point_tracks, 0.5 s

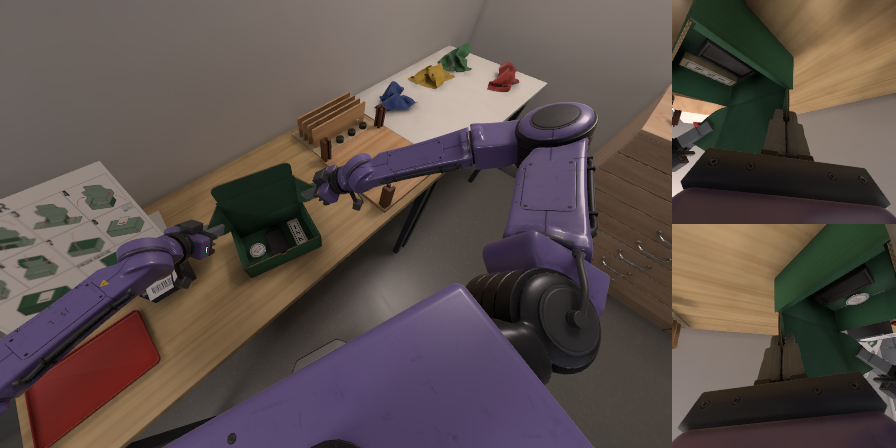R -84 -93 716, -70 12 70, -27 86 -42, 6. L -318 14 646, 16 -26 95, -95 -29 8, 6. Base. Camera 695, 0 -54 -84
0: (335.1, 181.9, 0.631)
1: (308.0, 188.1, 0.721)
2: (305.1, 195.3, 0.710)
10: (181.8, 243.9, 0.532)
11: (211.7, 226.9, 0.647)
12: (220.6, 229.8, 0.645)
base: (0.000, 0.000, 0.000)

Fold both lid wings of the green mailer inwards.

0: (329.2, 201.7, 0.619)
1: (307.2, 196.5, 0.716)
2: (302.8, 201.1, 0.709)
10: (206.8, 253.8, 0.540)
11: (219.5, 232.2, 0.649)
12: (227.4, 232.0, 0.652)
